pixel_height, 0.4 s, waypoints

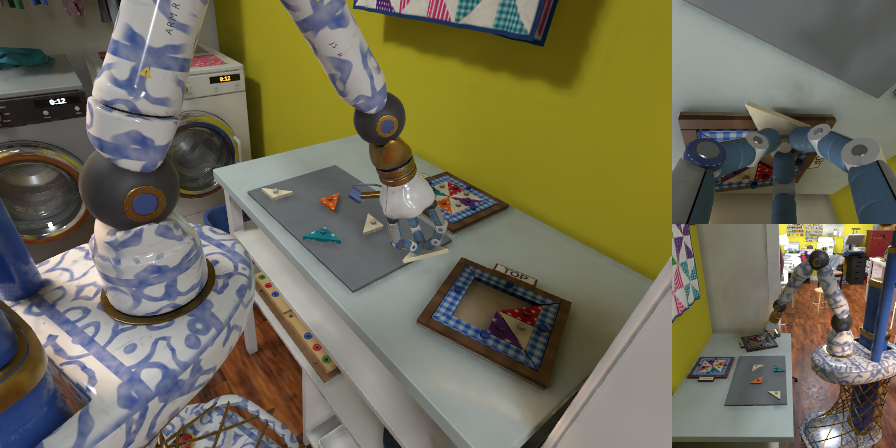R 171 425 561, 40 91 5, 74 -36 58, 9, tips 0 -12 146, 12 7 146, -11 6 146. Base. Camera 520, 2 57 82, 100 -4 0

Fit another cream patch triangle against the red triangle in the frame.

R505268079488482520491t500505498i494497497m506497497 B500500500
